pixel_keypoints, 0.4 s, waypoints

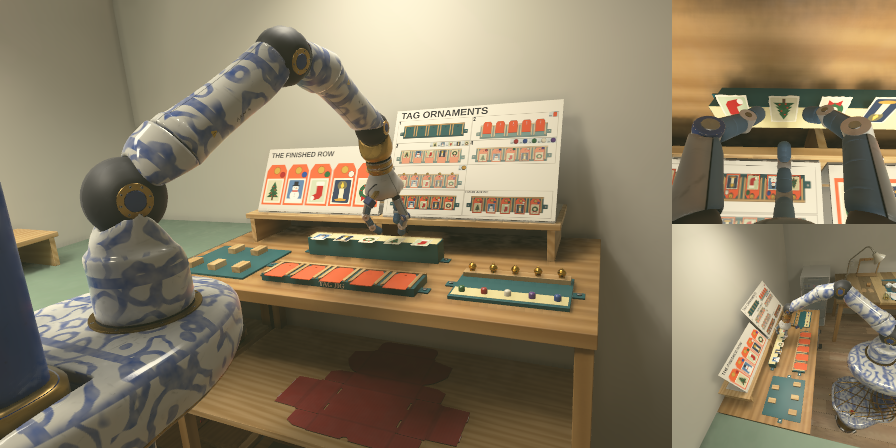R 136 4 1203, 23 85 47, -56 -28 78, 49, tips 0 -33 147, 28 16 146, -28 17 146. Base. Camera 1248, -9 -97 -24

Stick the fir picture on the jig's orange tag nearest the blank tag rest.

R548452507566523504546509509t500500500i500500500m500500500 B500500500
